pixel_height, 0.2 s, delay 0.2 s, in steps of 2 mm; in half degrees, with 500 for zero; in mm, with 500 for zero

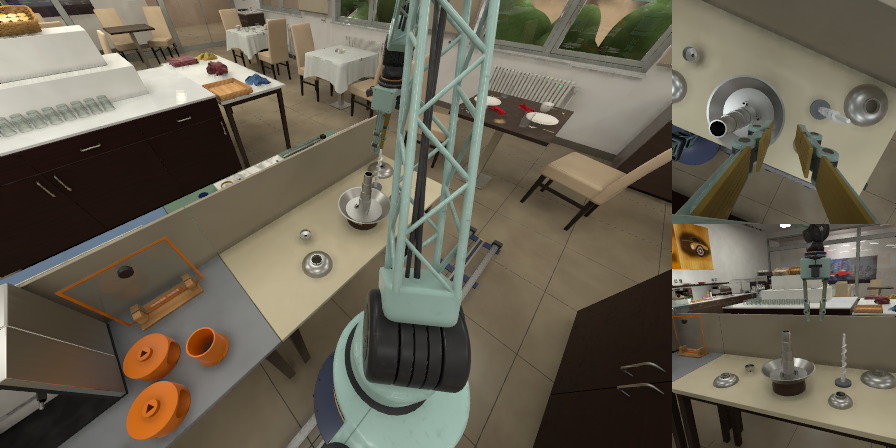R 186 521 912, -5 100 -1, 51 3 86, 40. Camera 1628, 0 76 66, 100 0 0

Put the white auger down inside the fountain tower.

R381137547501535496499
